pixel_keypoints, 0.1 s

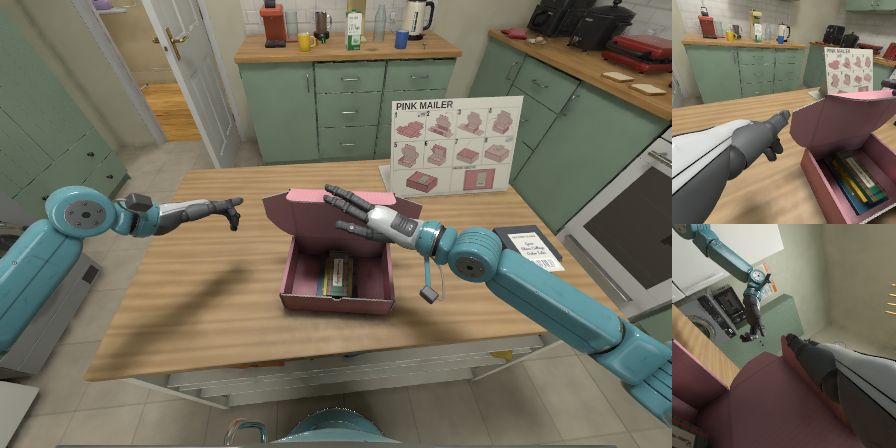R 45 10 520, -50 9 86, -69 -64 -33, 32, tips 56 103 74, 27 146 93, 5 155 100. L -215 31 509, 67 62 41, -7 60 -79, 0, tips 64 -96 80, 23 -80 105, 5 -84 111. Base. Head 0 49. Camera 1377, 0 -66 -75

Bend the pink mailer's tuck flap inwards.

R556517564527520555513503554t500500500i500495507m500497504 L342463500t500500499i500500501m500500500 B500500500
